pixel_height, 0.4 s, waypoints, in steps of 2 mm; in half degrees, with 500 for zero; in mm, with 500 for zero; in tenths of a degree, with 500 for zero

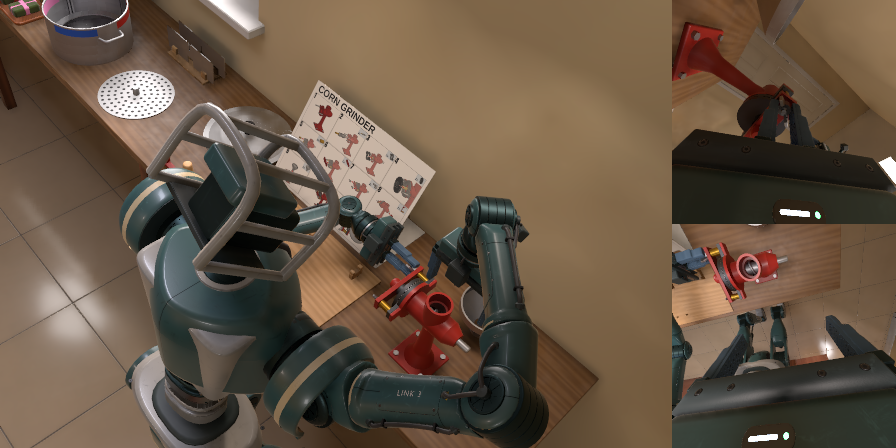R 307 946 648, 0 100 0, 66 0 -75, 110. L 291 1204 892, 67 0 -74, 33 -90 29, 17. Base. Camera 2154, 8 76 64, 100 -10 0

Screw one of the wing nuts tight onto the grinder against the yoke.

R457294604 L410266476528500467483 B500500500
